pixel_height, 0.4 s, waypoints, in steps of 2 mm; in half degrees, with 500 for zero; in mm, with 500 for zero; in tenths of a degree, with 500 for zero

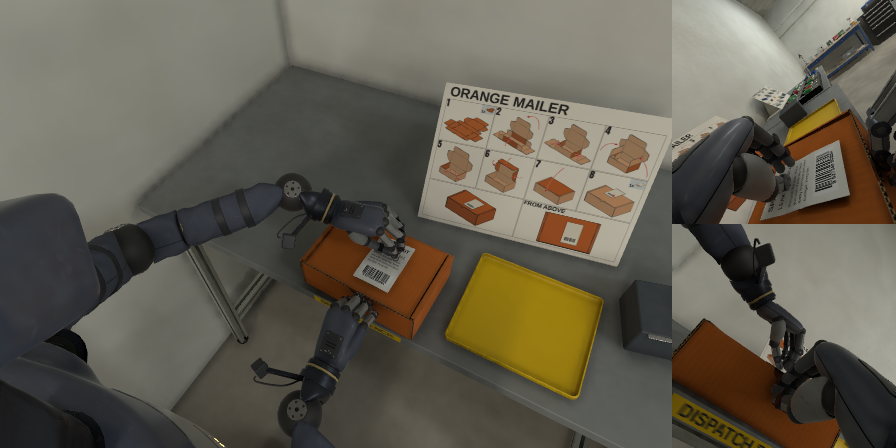R -19 758 415, 41 53 75, 25 -85 46, 0, tips 15 41 124, 21 51 125, 4 50 124, -12 51 122, -28 53 109. L 54 717 500, 52 84 -16, -79 54 29, 3, tips 6 -38 124, 21 -56 126, 4 -56 125, -13 -57 122, -27 -60 109. Base. Camera 1675, -6 78 63, 100 7 0

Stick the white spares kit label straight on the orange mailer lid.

R354303458500500500501t500504498i500497499m500500500r500500500l500500500 L380270472498501502524t518524504i500500500m500500500l500500500 B500500500
